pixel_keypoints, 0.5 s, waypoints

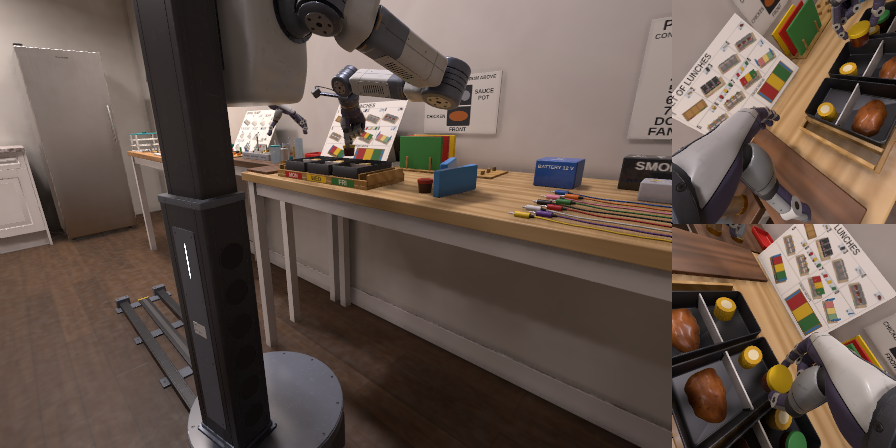R 45 -274 1185, 3 95 30, 21 -30 93, 23, tips 15 20 124, 15 72 125, 7 44 63, -10 42 56, -22 42 51. L -191 -359 1364, 4 95 30, -97 11 -23, 96, tips 15 24 116, 21 -118 117, 4 -118 118, -12 -119 114, -28 -115 95. Base. Camera 1069, -4 -95 -30

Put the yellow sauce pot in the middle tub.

R511332508511387514513385502t501515497i502485497m500500500r500499501l500500500 L449317499t500501500i500501500m500499499r500500500l500499499 B500500500
